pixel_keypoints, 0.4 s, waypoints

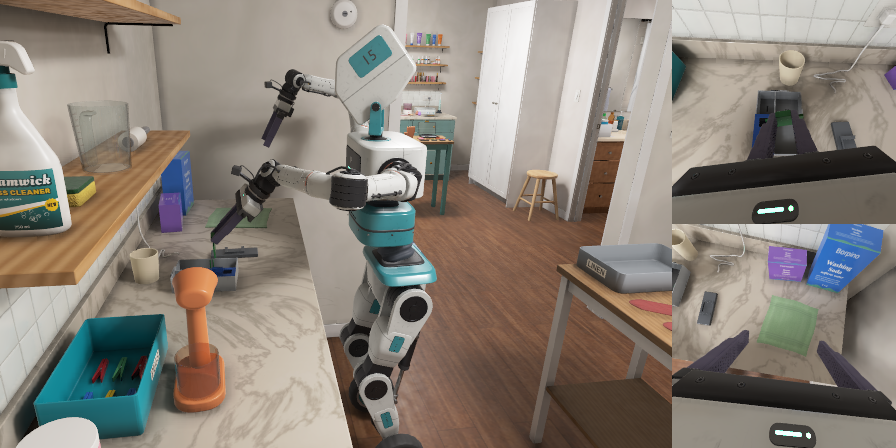R -273 -327 1869, -46 86 22, -19 -34 92, 128. L -351 35 1401, -69 69 22, -23 -49 84, 27. Base. Camera 666, 2 -94 -34

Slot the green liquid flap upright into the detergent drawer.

R443332500431379500429369500 L404484523377523510376527525 B500500500
